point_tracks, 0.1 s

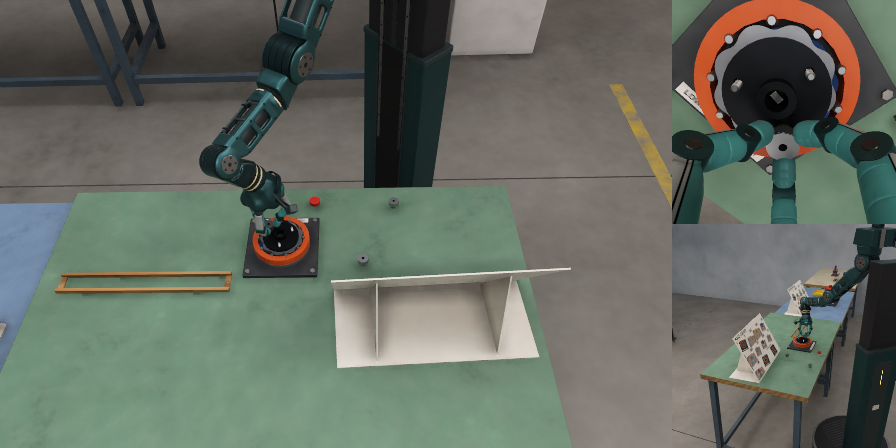R -160 0 1282, 3 63 78, -94 29 -20, 18, tips 0 -18 152, 15 9 152, -15 9 152. Base. Camera 1859, -4 -64 -77
0: (260.6, 189.0, 1.188)
1: (275.2, 220.8, 1.285)
2: (259.6, 225.5, 1.278)
3: (0.000, -0.018, 0.152)
4: (0.015, 0.009, 0.152)
5: (-0.015, 0.009, 0.152)
base: (0.000, 0.000, 0.000)

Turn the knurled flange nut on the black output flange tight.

0: (260.3, 187.6, 1.189)
1: (272.4, 222.7, 1.281)
2: (262.6, 222.4, 1.282)
3: (0.000, -0.004, 0.145)
4: (0.001, -0.001, 0.143)
5: (-0.001, 0.000, 0.143)
